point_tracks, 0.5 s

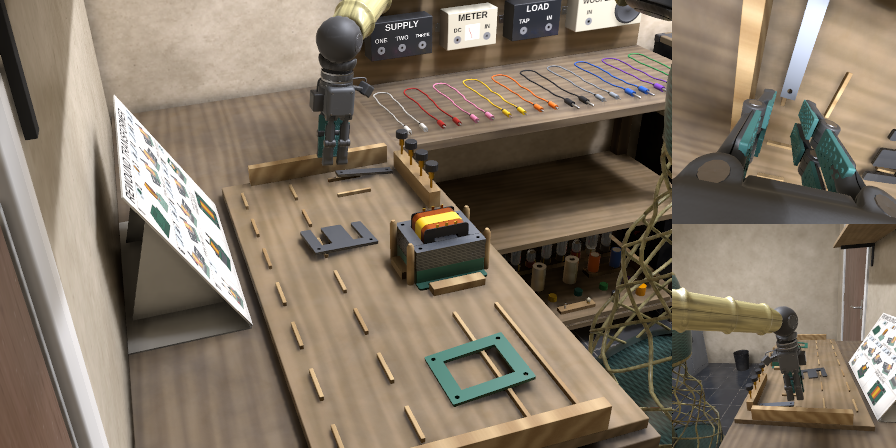R -8 -146 1517, -6 88 48, 27 47 -84, 30. Camera 728, -5 -86 -51
0: (334.7, 94.7, 1.460)
1: (328.0, 146.5, 1.538)
2: (334.5, 156.1, 1.496)

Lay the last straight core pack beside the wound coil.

0: (335.6, 109.9, 1.474)
1: (328.9, 160.4, 1.552)
2: (335.4, 170.3, 1.511)
